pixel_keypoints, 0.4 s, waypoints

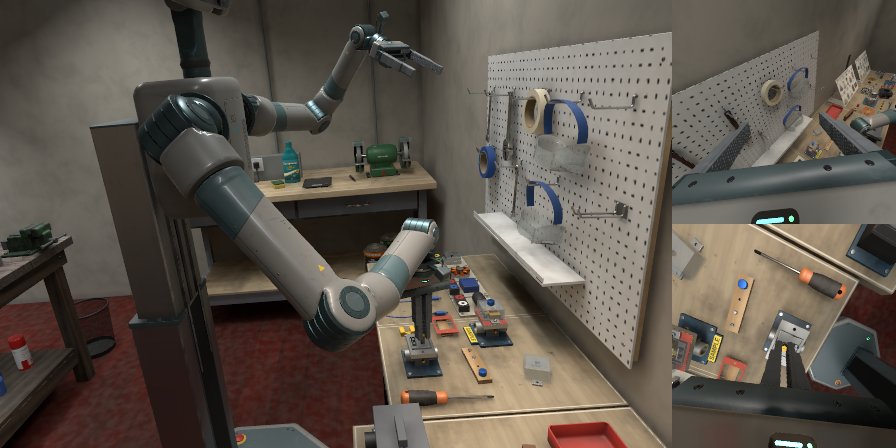R 212 267 1078, 9 94 32, -96 17 -23, 9. L 259 -445 1280, 67 58 -47, -70 28 -65, 128. Base. Camera 700, -9 -94 -32

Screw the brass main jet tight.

R584595500592658503578664498 L558246500572273500601269500 B500500500
